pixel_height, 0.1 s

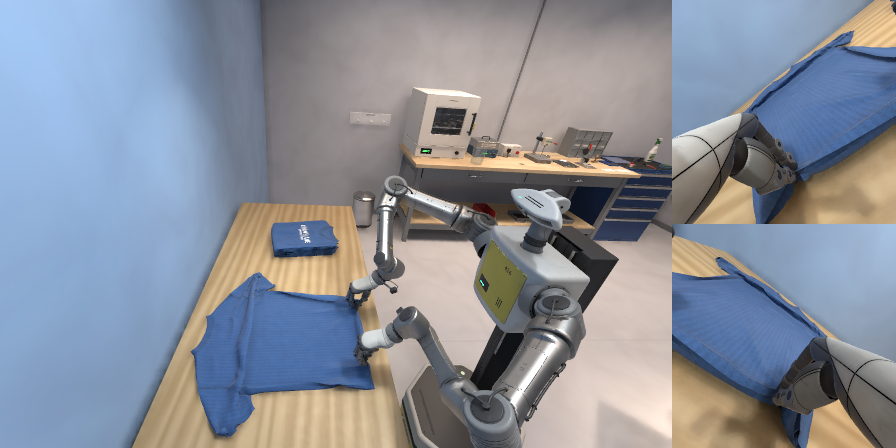R 149 919 919, -11 99 -1, -99 -11 -7, 0, tips 17 44 135, 18 60 136, 5 56 135, -11 52 132. L 164 918 679, -11 99 -1, 99 11 6, 0, tips 17 -43 135, 27 -54 136, 5 -55 135, -11 -51 132. Base. Camera 963, 4 50 86, 100 -7 0

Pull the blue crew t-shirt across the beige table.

R357303058499500506500t505535482i503480491m501493496r500500500 L366354059501500506500t504465483i493520491m500510495r500500500 B500500500
